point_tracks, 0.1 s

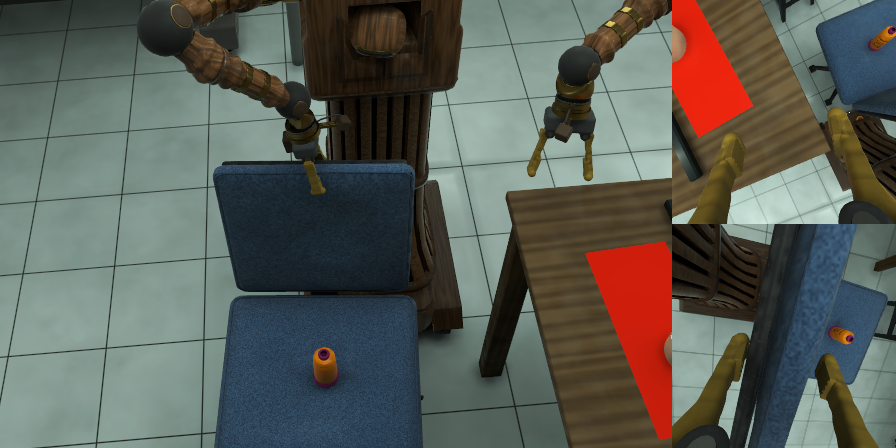R -38 -108 1697, 22 63 75, -2 77 -64, 73. L 429 -103 1529, -2 85 52, -99 -8 10, 90. Camera 2183, -4 -58 -81
0: (302.9, 132.1, 1.607)
1: (317.9, 156.6, 1.727)
2: (316.2, 188.6, 1.667)
10: (569.8, 111.4, 1.466)
11: (529.9, 167.3, 1.534)
12: (588.4, 171.5, 1.524)

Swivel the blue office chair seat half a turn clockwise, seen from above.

0: (325.3, 131.2, 1.610)
1: (348.2, 160.2, 1.717)
2: (337.5, 188.9, 1.662)
10: (569.9, 111.1, 1.466)
11: (530.2, 167.0, 1.535)
12: (588.6, 171.1, 1.524)
